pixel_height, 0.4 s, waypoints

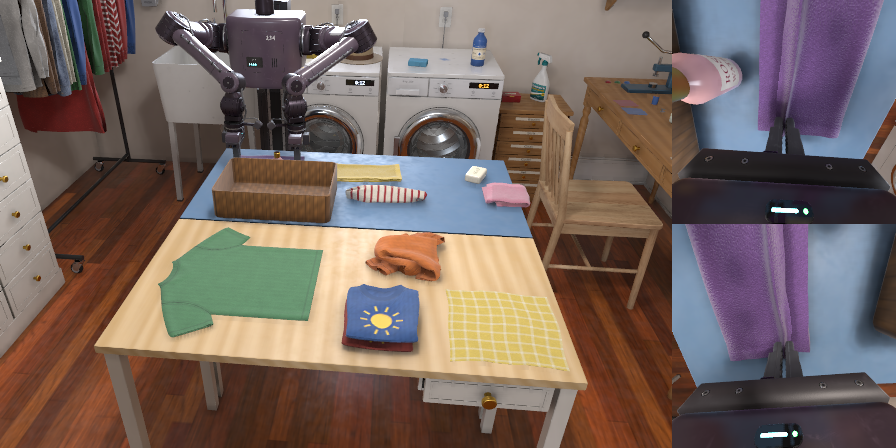R -351 848 1850, 0 100 -1, -5 -1 -100, 4. L -134 848 1839, 1 100 0, 5 0 100, 4. Base. Camera 870, 0 51 86, 100 0 0

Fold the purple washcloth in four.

R237160024500500500515 L297162022500500500515 B500500500
